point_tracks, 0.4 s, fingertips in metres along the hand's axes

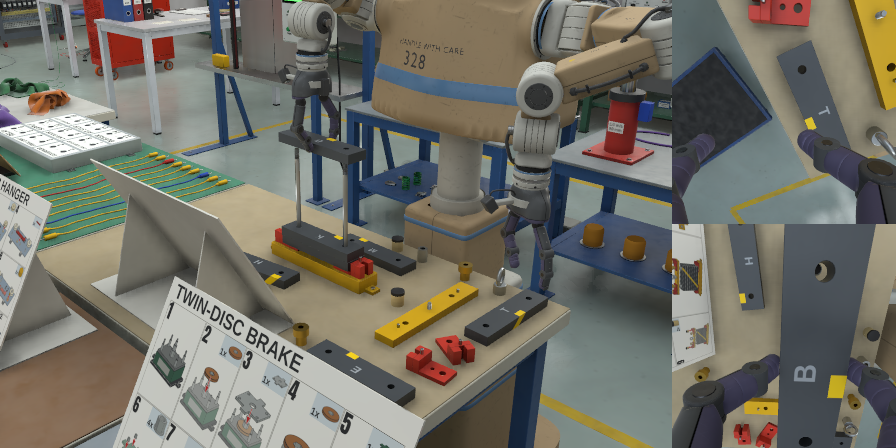R -46 -158 1409, 0 92 40, 71 -28 65, 43, tips 0 -8 146, 0 51 147. L 318 70 1229, 0 91 41, -37 -38 85, 65, tips 0 19 146, 0 -63 147. Base. Camera 1510, -1 -91 -40
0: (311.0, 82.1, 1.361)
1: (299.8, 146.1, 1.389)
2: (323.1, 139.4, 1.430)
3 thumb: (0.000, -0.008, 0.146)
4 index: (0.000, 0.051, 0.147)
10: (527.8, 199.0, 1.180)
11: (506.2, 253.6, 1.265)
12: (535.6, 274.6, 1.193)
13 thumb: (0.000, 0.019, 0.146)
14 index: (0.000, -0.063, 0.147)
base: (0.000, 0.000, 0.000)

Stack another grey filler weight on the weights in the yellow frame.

0: (309.9, 85.9, 1.366)
1: (302.0, 148.8, 1.399)
2: (319.7, 143.4, 1.430)
3 thumb: (0.000, 0.020, 0.129)
4 index: (0.000, 0.003, 0.136)
10: (527.8, 198.9, 1.181)
11: (506.3, 253.6, 1.265)
12: (535.6, 274.5, 1.193)
